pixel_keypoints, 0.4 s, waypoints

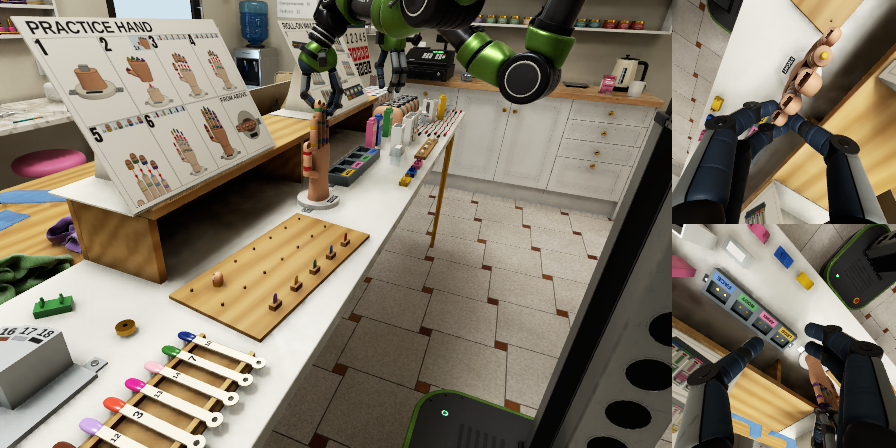R 142 -381 1089, -4 89 46, 42 43 -80, 45, tips 0 -31 146, 12 31 147, -12 31 147. L -29 -280 970, 11 91 41, -99 14 -3, 0, tips 0 9 144, 12 -14 147, -12 0 144. Base. Camera 433, 4 -89 -46

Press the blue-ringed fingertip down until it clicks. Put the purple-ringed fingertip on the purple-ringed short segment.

R555220501546289497556293503t500500500i500500500m500500500 L481256504481335503492333504t500487494i500524488m500499501 B500500500
